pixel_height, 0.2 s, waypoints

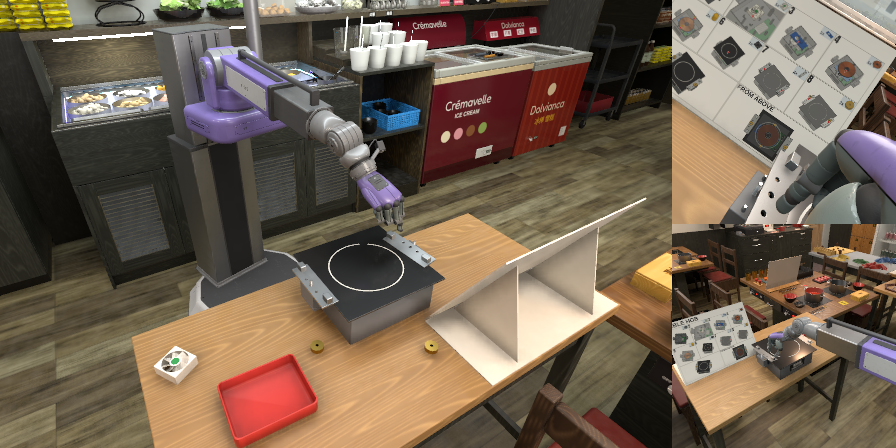R 137 526 822, 20 98 4, 58 -8 -81, 14, tips 15 24 122, 15 71 123, 6 36 87, -9 32 78, -18 32 70. Base. Camera 668, 0 54 84, 100 0 0

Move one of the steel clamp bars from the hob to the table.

R391229121500501499501t500500500i500500500m500500500r500500500l500500501 B500500500
